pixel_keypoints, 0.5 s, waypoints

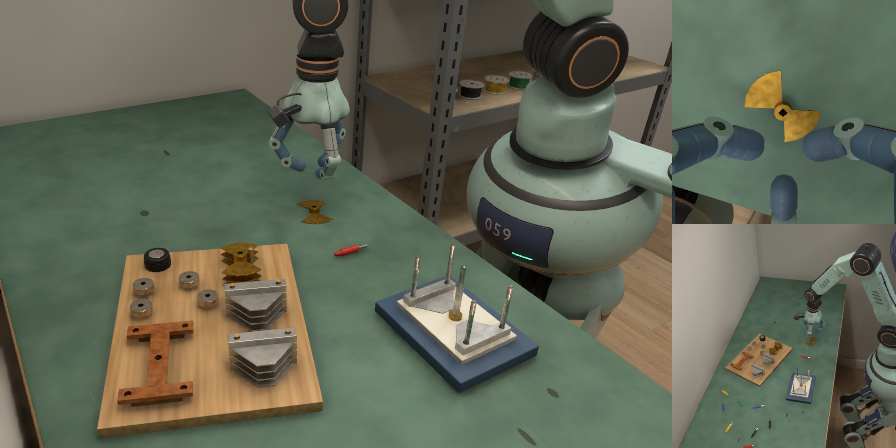R -33 -81 957, -4 86 51, -44 -47 77, 29, tips 0 -23 133, 19 11 132, -19 11 132. Base. Camera 497, 3 -86 -52

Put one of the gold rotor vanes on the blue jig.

R479318504481441502476418509t500500499i501500500m500500499 B500500500
